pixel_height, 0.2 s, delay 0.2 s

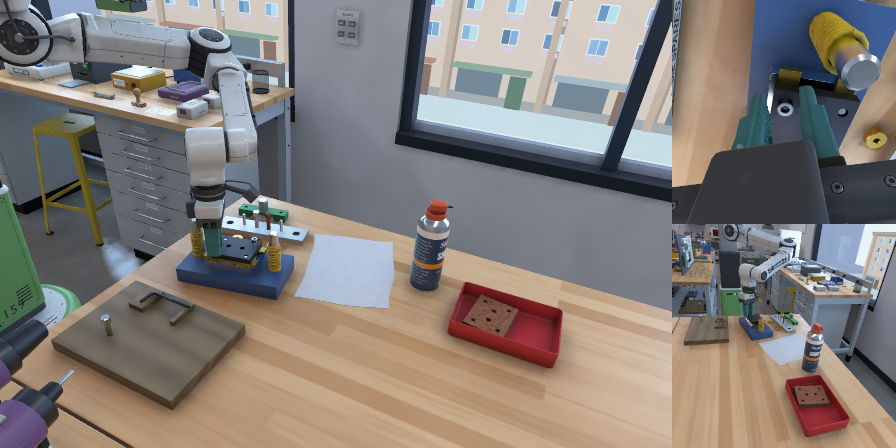R -237 580 857, -1 100 0, -12 0 99, 26. Base. Camera 667, 2 51 86, 100 -4 0

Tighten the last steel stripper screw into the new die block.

R213241097500481500500 B500500500
